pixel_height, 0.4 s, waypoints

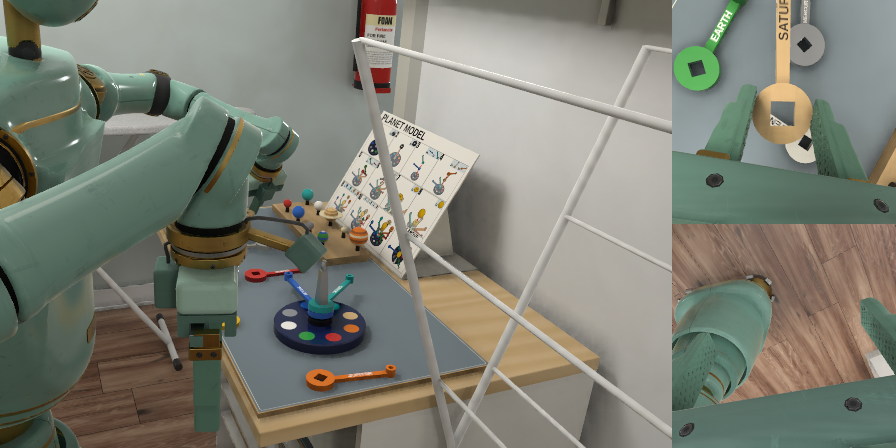R -92 356 516, 0 100 0, 15 0 -99, 110. L -166 508 1357, -33 87 37, 75 0 66, 42. Base. Camera 601, 2 36 93, 100 -7 0

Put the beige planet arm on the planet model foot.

R209374245500500500500 L263216118499568501490 B500500500
